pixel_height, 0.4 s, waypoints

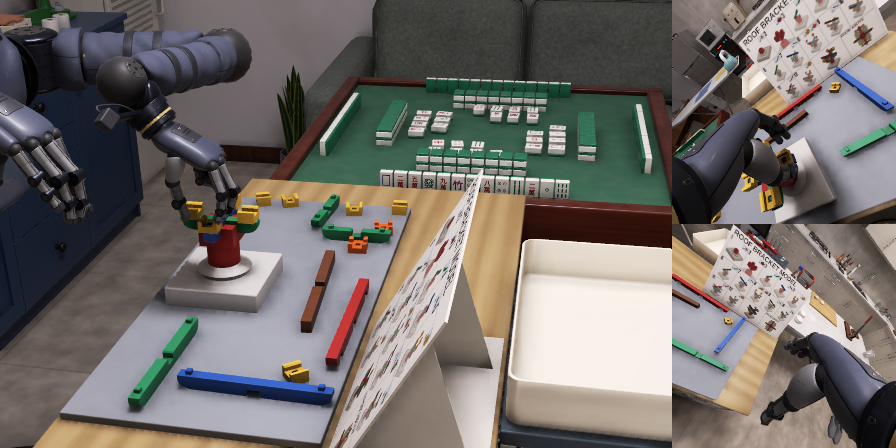R -347 413 1001, 0 100 0, 96 0 -28, 96, tips 15 -12 123, 21 106 124, 4 106 125, -13 107 122, -28 104 102. L -212 569 1319, 4 100 -2, -97 4 22, 38, tips 14 -20 125, 24 -73 125, 6 -73 125, -10 -40 60, -21 -39 54. Camera 743, -1 41 91, 100 2 0

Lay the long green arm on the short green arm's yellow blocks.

R034201329500500500500 L171307085501501499501t501500500i500500500m500500500r500500506l501500505
